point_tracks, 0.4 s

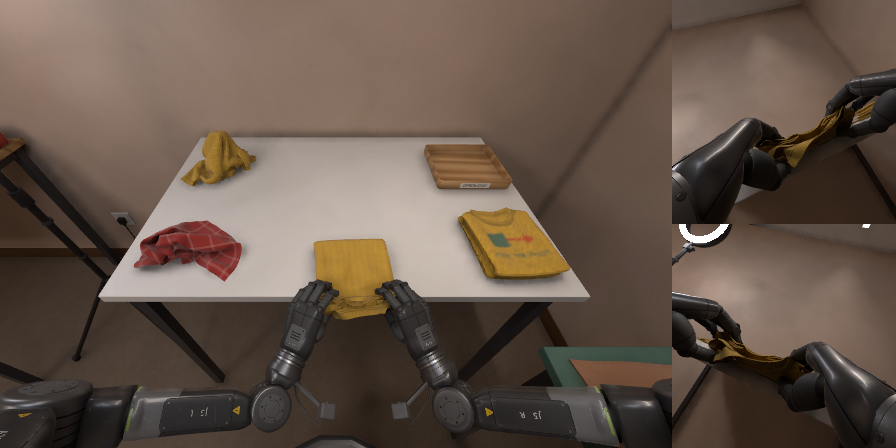R 101 171 627, -45 -25 86, -8 -95 -32, 5, tips 18 53 116, 21 72 125, 4 73 124, -12 79 121, -27 84 111. L -9 171 627, 45 -25 86, -8 95 31, 8, tips 17 -48 118, 21 -67 125, 4 -74 124, -12 -79 121, -28 -72 110. Base. Head 0 42. Camera 1349, 0 -70 -72
0: (419.2, 332.5, 0.524)
1: (380.9, 305.8, 0.631)
2: (380.6, 296.2, 0.623)
3: (0.018, 0.053, 0.116)
4: (0.021, 0.072, 0.125)
5: (0.004, 0.073, 0.124)
6: (-0.012, 0.079, 0.121)
7: (-0.027, 0.084, 0.111)
10: (300.7, 332.7, 0.524)
11: (330.5, 306.5, 0.631)
12: (331.4, 295.5, 0.622)
13: (0.017, -0.048, 0.118)
14: (0.021, -0.067, 0.125)
15: (0.004, -0.074, 0.124)
16: (-0.012, -0.079, 0.121)
17: (-0.028, -0.072, 0.110)
base: (0.000, 0.000, 0.000)
head: (0.000, 0.732)

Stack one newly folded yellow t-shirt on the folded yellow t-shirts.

0: (419.6, 331.3, 0.523)
1: (381.3, 307.3, 0.632)
2: (380.8, 292.4, 0.620)
3: (0.015, 0.039, 0.123)
5: (0.004, 0.073, 0.125)
6: (-0.012, 0.077, 0.121)
7: (-0.028, 0.089, 0.109)
10: (300.9, 331.7, 0.523)
11: (330.4, 307.7, 0.632)
12: (331.7, 292.9, 0.620)
13: (0.015, -0.037, 0.123)
14: (0.021, -0.064, 0.125)
15: (0.004, -0.075, 0.125)
17: (-0.028, -0.069, 0.110)
head: (-0.003, 0.731)
